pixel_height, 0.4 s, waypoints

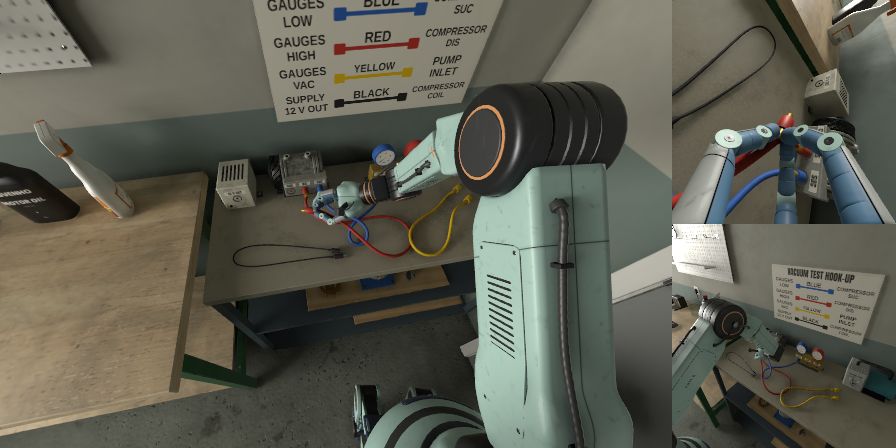R -51 569 457, -83 55 14, -14 -44 89, 3, tips 0 -14 145, 4 2 143, -6 8 144. Base. Camera 668, 0 82 58, 100 0 0

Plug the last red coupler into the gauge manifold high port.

R342197117502530503497t500509496i494496496m507491494 B500500500
